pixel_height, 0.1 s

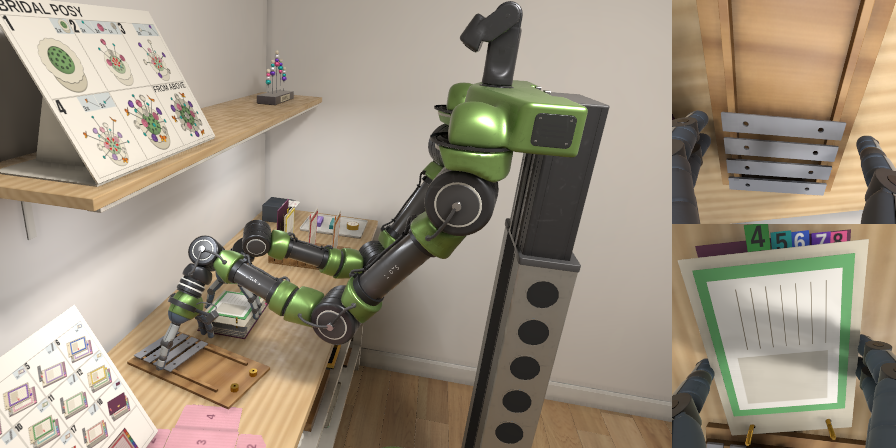R -242 725 1186, 1 100 1, 98 -1 -20, 126, tips 0 -74 145, 12 71 146, -12 71 147. L -316 717 987, -6 100 2, -45 -1 -89, 126, tips 0 79 143, 12 -77 144, -12 -77 144. Base. Camera 760, 2 36 93, 100 -6 0

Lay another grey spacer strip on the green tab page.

R232311024500500500487t500508503i500495502m500493502 L185351029500500500500t500500500i500500500m500500500 B500500500
